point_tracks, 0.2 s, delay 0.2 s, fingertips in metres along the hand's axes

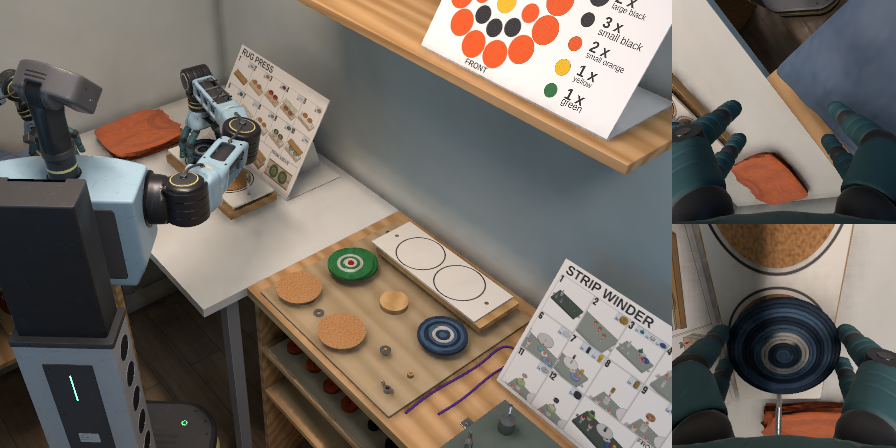R -372 -212 2137, -1 78 62, -78 38 -50, 98, tips 19 -57 132, 19 57 132, -19 60 132, -19 -61 132. L -709 -175 1960, 30 72 62, -95 22 21, 78, tips 19 47 131, 19 -47 131, -19 -47 131, -19 47 131. Base. Camera 1257, 1 -78 -63
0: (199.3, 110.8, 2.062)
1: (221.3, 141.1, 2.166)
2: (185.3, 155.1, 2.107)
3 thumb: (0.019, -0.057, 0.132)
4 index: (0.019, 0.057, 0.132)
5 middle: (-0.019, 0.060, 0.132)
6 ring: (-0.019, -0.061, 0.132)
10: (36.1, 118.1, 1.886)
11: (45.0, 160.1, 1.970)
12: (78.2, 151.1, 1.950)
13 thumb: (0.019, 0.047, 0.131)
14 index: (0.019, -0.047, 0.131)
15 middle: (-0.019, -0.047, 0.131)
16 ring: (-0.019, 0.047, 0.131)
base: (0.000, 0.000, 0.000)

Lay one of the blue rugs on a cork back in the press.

0: (201.0, 114.8, 2.074)
1: (221.1, 145.2, 2.175)
2: (189.8, 157.9, 2.124)
3 thumb: (0.019, -0.053, 0.133)
4 index: (0.019, 0.049, 0.133)
5 middle: (-0.019, 0.049, 0.134)
6 ring: (-0.019, -0.051, 0.133)
10: (36.1, 118.1, 1.886)
11: (45.0, 160.1, 1.970)
12: (78.1, 151.1, 1.950)
13 thumb: (0.019, 0.048, 0.131)
14 index: (0.019, -0.046, 0.131)
